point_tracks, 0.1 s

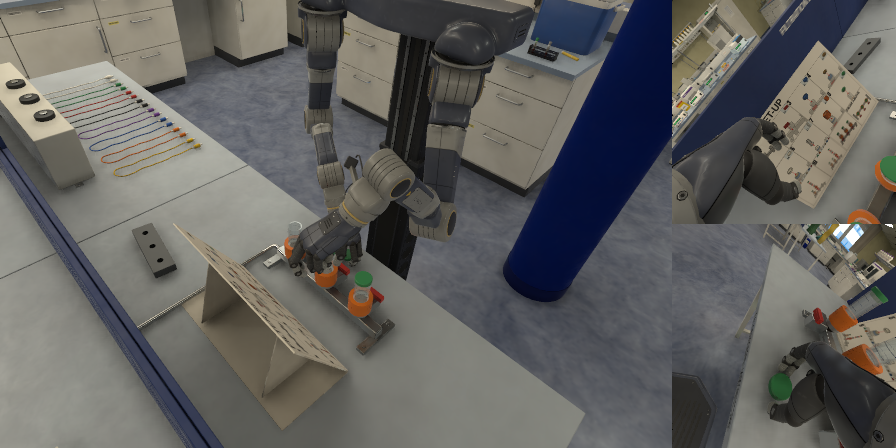R 36 86 1198, -5 73 68, 41 64 -65, 48, tips 15 15 125, 24 78 125, 6 79 125, -10 40 66, -21 39 60. L -32 80 811, -4 73 68, 95 -19 26, 56, tips 15 -11 124, 24 -82 126, 6 -82 125, -10 -40 66, -22 -39 59. Base. Camera 895, 4 -73 -68
0: (350.3, 222.4, 1.116)
1: (342.4, 244.5, 1.220)
2: (352.5, 260.6, 1.175)
3: (0.015, 0.015, 0.125)
4: (0.024, 0.078, 0.125)
5: (0.006, 0.079, 0.125)
6: (-0.010, 0.040, 0.066)
7: (-0.021, 0.039, 0.060)
10: (319.5, 218.7, 0.729)
11: (336.7, 259.4, 0.821)
12: (300.0, 267.6, 0.801)
13: (0.015, -0.011, 0.124)
14: (0.024, -0.082, 0.126)
15: (0.006, -0.082, 0.125)
16: (-0.010, -0.040, 0.066)
17: (-0.022, -0.039, 0.059)
base: (0.000, 0.000, 0.000)

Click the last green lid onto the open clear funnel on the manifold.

0: (350.2, 222.3, 1.115)
1: (343.8, 246.7, 1.213)
2: (350.8, 258.0, 1.182)
3: (0.015, 0.026, 0.125)
4: (0.024, 0.067, 0.125)
5: (0.006, 0.067, 0.125)
10: (319.5, 218.6, 0.729)
11: (336.8, 259.3, 0.821)
12: (299.9, 267.6, 0.801)
16: (-0.010, -0.040, 0.065)
17: (-0.021, -0.040, 0.059)
